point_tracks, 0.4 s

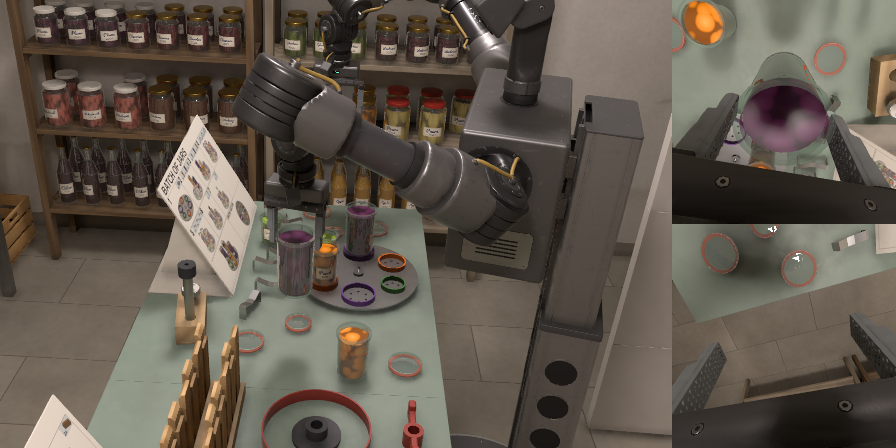R -2 -288 1893, -4 87 50, -100 -8 6, 110. L -75 27 1412, -4 87 49, -97 -16 20, 77. Base. Camera 993, 4 -87 -50
0: (336.0, 62.6, 1.834)
1: (359.7, 110.7, 1.890)
2: (308.4, 107.1, 1.897)
10: (295.9, 180.3, 1.353)
11: (270.4, 233.3, 1.422)
12: (319.7, 241.8, 1.402)
base: (0.000, 0.000, 0.000)

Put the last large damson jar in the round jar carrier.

0: (336.2, 62.5, 1.834)
1: (359.9, 110.7, 1.890)
2: (308.6, 107.0, 1.897)
10: (332.6, 179.6, 1.446)
11: (310.0, 229.3, 1.516)
12: (351.6, 236.7, 1.496)
